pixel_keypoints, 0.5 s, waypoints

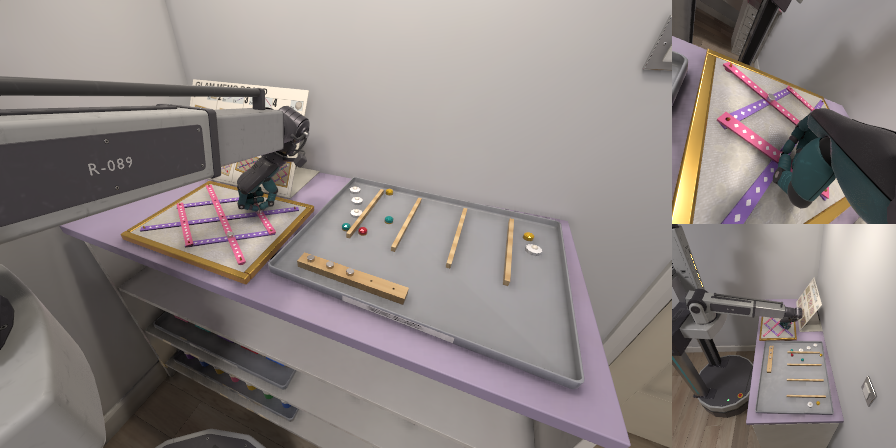R -196 -32 785, 1 81 59, -89 28 -37, 0, tips 17 39 102, 20 56 101, 7 36 87, -9 32 78, -19 32 71. Base. Camera 458, -1 -81 -58

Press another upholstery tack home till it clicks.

R415418502427480502419483502t501505499i501496499m500496493r501498493l503499493 B500500500
